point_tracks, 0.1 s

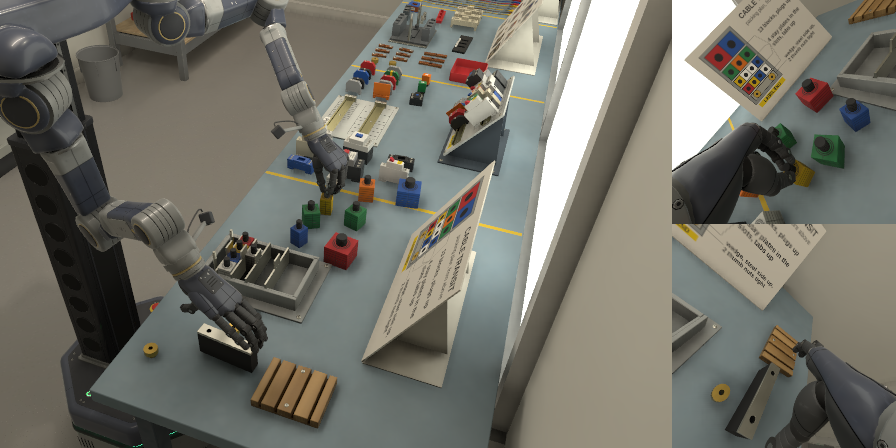R -210 195 1108, -9 82 57, 91 30 -29, 96, tips 15 -36 106, 21 130 107, 4 130 108, -12 131 105, -31 124 85. L -23 -87 1508, -5 77 63, -77 -43 47, 6, tips 15 -35 126, 25 -56 126, 6 -56 127, -10 -41 66, -21 -39 59. Base. Camera 960, 5 -77 -63
0: (220.5, 278.4, 1.040)
1: (195.6, 317.1, 1.125)
2: (249.0, 338.8, 1.092)
3: (0.015, -0.036, 0.106)
4: (0.021, 0.130, 0.107)
5: (0.004, 0.130, 0.108)
6: (-0.012, 0.131, 0.105)
7: (-0.031, 0.124, 0.085)
10: (327.8, 148.0, 1.432)
11: (322.1, 186.5, 1.514)
12: (330.0, 190.6, 1.502)
13: (0.015, -0.035, 0.126)
14: (0.025, -0.056, 0.126)
15: (0.006, -0.056, 0.127)
16: (-0.010, -0.041, 0.066)
17: (-0.021, -0.039, 0.059)
base: (0.000, 0.000, 0.000)

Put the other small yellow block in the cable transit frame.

0: (220.6, 278.5, 1.040)
1: (195.7, 317.1, 1.125)
2: (249.1, 338.9, 1.092)
3: (0.015, -0.036, 0.107)
4: (0.021, 0.129, 0.107)
7: (-0.031, 0.124, 0.084)
10: (327.8, 148.4, 1.433)
11: (322.9, 187.2, 1.513)
12: (328.9, 190.4, 1.504)
13: (0.017, -0.047, 0.121)
14: (0.023, -0.052, 0.124)
15: (0.006, -0.053, 0.124)
16: (-0.010, -0.041, 0.063)
17: (-0.020, -0.039, 0.056)
